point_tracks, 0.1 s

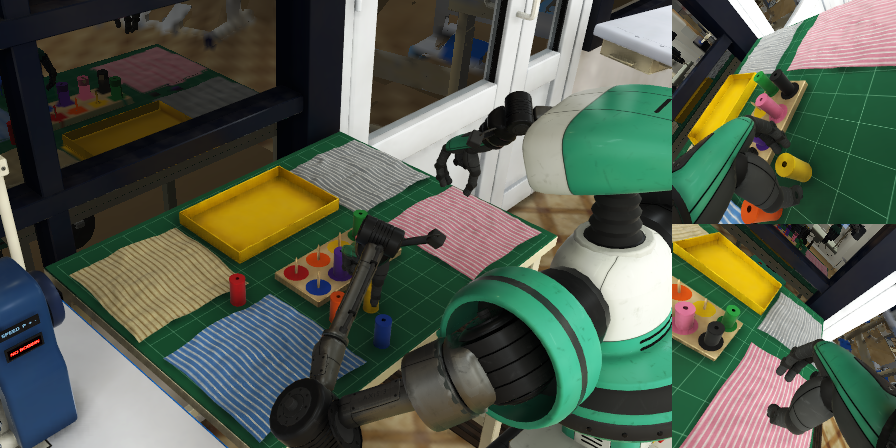R 245 -80 1566, -3 82 57, -69 -43 58, 38, tips 15 20 124, 24 73 125, 7 73 125, -10 41 66, -22 39 60. L 66 120 1442, -3 82 57, 14 57 -81, 51, tips 14 -14 125, 24 -80 125, 6 -80 126, -10 -40 66, -21 -40 59. Base. Camera 1764, 4 -82 -57
0: (462.8, 131.0, 1.498)
1: (466.8, 189.4, 1.549)
2: (444.5, 178.1, 1.583)
3: (0.015, 0.020, 0.124)
4: (0.024, 0.073, 0.125)
5: (0.007, 0.073, 0.125)
6: (-0.010, 0.041, 0.066)
7: (-0.022, 0.039, 0.060)
10: (374.0, 234.9, 1.374)
11: (373.9, 299.3, 1.413)
12: (367.0, 275.2, 1.471)
13: (0.014, -0.014, 0.125)
14: (0.024, -0.080, 0.125)
15: (0.006, -0.080, 0.126)
16: (-0.010, -0.040, 0.066)
17: (-0.021, -0.040, 0.059)
base: (0.000, 0.000, 0.000)

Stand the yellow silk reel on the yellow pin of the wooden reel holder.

0: (462.9, 131.1, 1.498)
1: (467.0, 189.4, 1.549)
2: (444.4, 178.0, 1.583)
7: (-0.021, 0.039, 0.060)
10: (373.9, 234.6, 1.374)
11: (373.4, 297.6, 1.417)
12: (367.4, 276.3, 1.468)
13: (0.015, -0.020, 0.125)
14: (0.024, -0.076, 0.125)
15: (0.006, -0.076, 0.126)
17: (-0.021, -0.040, 0.058)
